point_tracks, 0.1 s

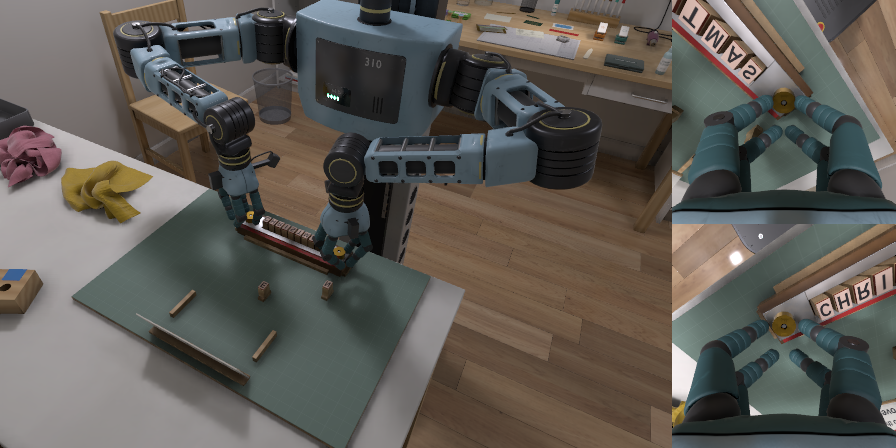R -195 -17 920, -4 75 66, 56 57 -60, 30, tips 18 -23 131, 19 23 131, -19 14 129, -19 -13 129. L 12 62 845, -3 74 67, 94 -19 26, 20, tips 19 18 131, 19 -18 131, -19 -9 128, -19 9 128. Base. Camera 659, 4 -75 -66
0: (235.1, 167.2, 0.840)
1: (236.5, 208.3, 0.935)
2: (246.8, 221.7, 0.905)
3: (0.018, -0.023, 0.131)
4: (0.019, 0.023, 0.131)
5: (-0.019, 0.014, 0.129)
6: (-0.019, -0.013, 0.129)
10: (344.5, 207.5, 0.765)
11: (351.1, 253.2, 0.851)
12: (331.7, 257.7, 0.840)
13: (0.019, 0.018, 0.131)
14: (0.019, -0.018, 0.131)
15: (-0.019, -0.009, 0.128)
16: (-0.019, 0.009, 0.128)
base: (0.000, 0.000, 0.000)

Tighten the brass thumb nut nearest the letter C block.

0: (237.2, 169.7, 0.836)
1: (238.2, 214.9, 0.921)
2: (249.1, 219.9, 0.911)
3: (0.018, -0.016, 0.130)
4: (0.019, 0.012, 0.129)
5: (-0.019, 0.011, 0.129)
6: (-0.019, -0.011, 0.129)
10: (343.8, 207.2, 0.765)
11: (347.4, 254.4, 0.847)
12: (334.5, 256.7, 0.841)
13: (0.019, 0.018, 0.130)
15: (-0.019, -0.009, 0.129)
16: (-0.019, 0.009, 0.129)
